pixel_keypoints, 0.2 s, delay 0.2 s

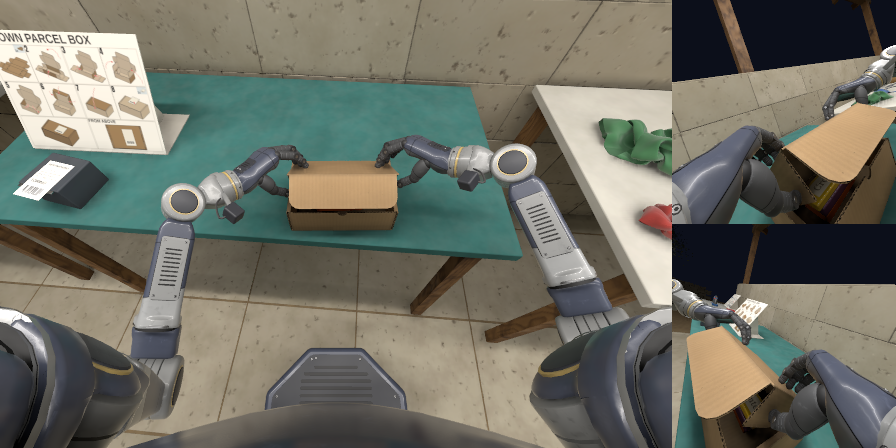R 117 -115 609, -59 36 72, -54 -84 -2, 38, tips 15 20 124, 21 73 126, 4 73 126, -13 74 121, -27 76 109. L -89 -105 611, 62 14 77, -36 92 13, 50, tips 15 -14 125, 21 -79 126, 4 -79 125, -13 -80 122, -27 -82 110. Base. Head 0 58. Camera 1368, 0 -53 -85

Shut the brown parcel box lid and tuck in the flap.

R600372496561433497549404498t501503500i500498500m500500500r500499500l500500499 L414394500453447494465410502t502499499i500501499m500500500r500500500l500500500 E499500
